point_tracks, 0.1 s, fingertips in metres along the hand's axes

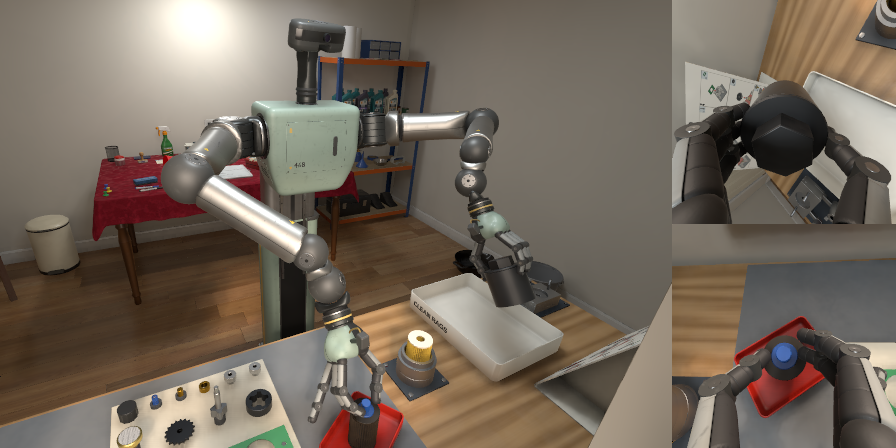R 54 340 706, 31 93 -19, -85 18 -49, 31, tips 0 -25 145, 23 23 147, 0 24 147, -23 100 131. L 411 114 897, 29 94 -16, -62 31 72, 84, tips 0 51 144, 23 -46 146, 0 -51 146, -23 -43 146. Base. Camera 710, 5 -91 -42
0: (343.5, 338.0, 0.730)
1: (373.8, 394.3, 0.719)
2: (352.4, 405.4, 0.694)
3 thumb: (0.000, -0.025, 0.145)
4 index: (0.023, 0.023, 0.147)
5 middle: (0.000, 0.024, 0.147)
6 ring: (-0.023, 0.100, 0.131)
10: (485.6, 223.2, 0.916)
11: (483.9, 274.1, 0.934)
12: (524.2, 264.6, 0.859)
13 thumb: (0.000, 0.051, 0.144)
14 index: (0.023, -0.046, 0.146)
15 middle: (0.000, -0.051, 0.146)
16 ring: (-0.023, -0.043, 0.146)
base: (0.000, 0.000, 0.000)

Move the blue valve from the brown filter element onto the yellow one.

0: (343.5, 337.9, 0.730)
1: (373.8, 394.2, 0.719)
2: (352.4, 405.3, 0.694)
3 thumb: (0.000, -0.024, 0.145)
4 index: (0.023, 0.022, 0.147)
5 middle: (0.000, 0.022, 0.147)
6 ring: (-0.023, 0.103, 0.129)
10: (485.6, 223.0, 0.916)
11: (486.6, 273.3, 0.929)
12: (521.1, 265.1, 0.865)
13 thumb: (0.000, 0.008, 0.135)
14 index: (0.023, -0.022, 0.144)
15 middle: (0.000, -0.026, 0.144)
16 ring: (-0.023, -0.020, 0.143)
